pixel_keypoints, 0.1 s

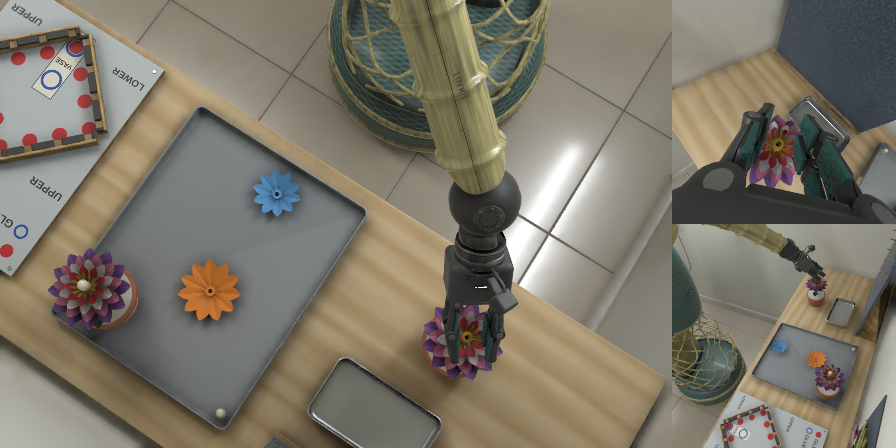R 184 160 1170, 2 82 57, -100 3 -1, 37. Camera 1382, 0 -21 -98

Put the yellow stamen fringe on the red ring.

R640571502652672502613674502
